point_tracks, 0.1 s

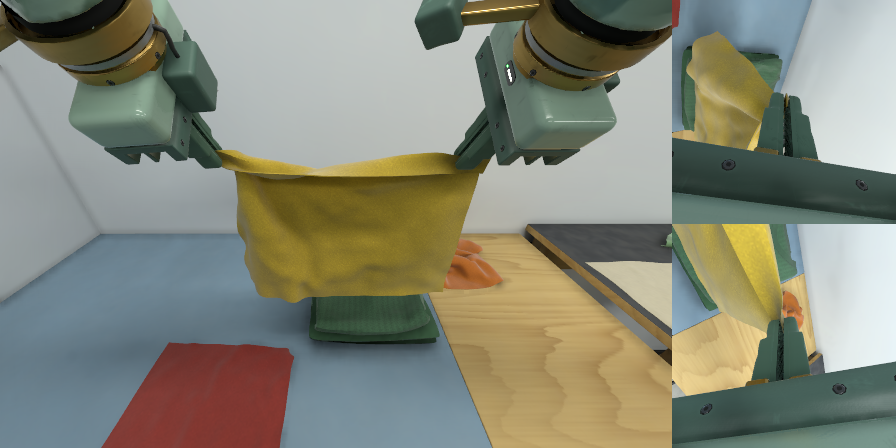R 149 -77 279, 0 29 96, 0 -96 29, 3. L -142 -79 276, 0 29 96, -9 -95 29, 4. Base. Head 0 31. Camera 1312, 0 -85 -52
0: (559.1, 54.3, 0.164)
1: (468.9, 163.3, 0.276)
2: (465.7, 145.7, 0.282)
10: (117.5, 49.0, 0.161)
11: (208.6, 143.3, 0.279)
12: (207.3, 161.8, 0.273)
base: (0.000, 0.000, 0.000)
head: (-0.001, 0.548)

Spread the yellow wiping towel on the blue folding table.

0: (560.0, 54.1, 0.164)
1: (469.4, 164.1, 0.275)
2: (466.0, 144.9, 0.282)
10: (117.3, 48.8, 0.161)
11: (208.6, 142.3, 0.279)
12: (207.2, 162.8, 0.272)
base: (0.000, 0.004, 0.000)
